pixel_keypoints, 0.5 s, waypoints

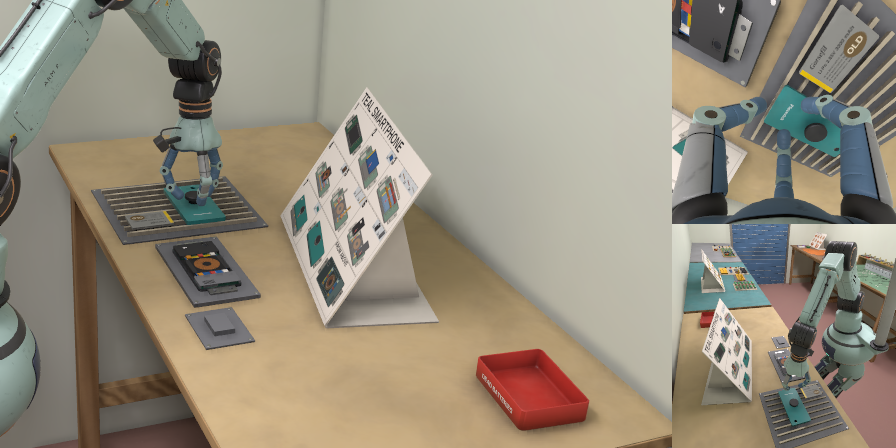R -259 -57 2074, -3 94 34, -41 -33 85, 45, tips 0 -31 146, 27 15 145, -26 15 146. Base. Camera 907, 7 -90 -42

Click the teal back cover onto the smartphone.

R360350526365448530353427530t500497501i503501501m497502501
